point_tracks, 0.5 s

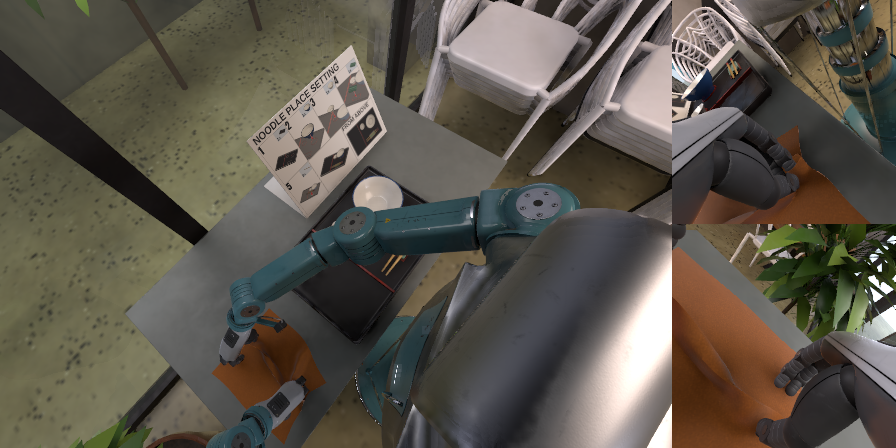R -233 321 818, 6 40 91, -64 72 -27, 38, tips 16 22 124, 21 73 125, 4 75 125. L -98 420 765, 6 40 92, -67 70 -26, 0, tips 14 -45 122, 21 -58 125, 4 -56 124. Base. Camera 1681, -6 -40 -91
0: (228.4, 343.8, 0.708)
1: (253.5, 336.9, 0.826)
2: (237.6, 355.3, 0.810)
3: (0.016, 0.022, 0.124)
4: (0.021, 0.073, 0.125)
5: (0.004, 0.075, 0.125)
10: (284.7, 401.4, 0.655)
11: (292.1, 398.7, 0.762)
12: (297.8, 391.8, 0.767)
13: (0.014, -0.045, 0.122)
14: (0.021, -0.058, 0.125)
15: (0.004, -0.056, 0.124)
base: (0.000, 0.000, 0.000)

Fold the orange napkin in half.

0: (229.8, 344.0, 0.715)
1: (254.7, 336.7, 0.833)
2: (238.3, 355.7, 0.817)
3: (0.015, 0.022, 0.124)
4: (0.021, 0.074, 0.125)
5: (0.004, 0.074, 0.125)
10: (284.7, 401.4, 0.655)
11: (292.1, 398.8, 0.762)
12: (297.8, 391.9, 0.767)
13: (0.018, -0.057, 0.117)
14: (0.020, -0.046, 0.121)
15: (0.005, -0.053, 0.122)
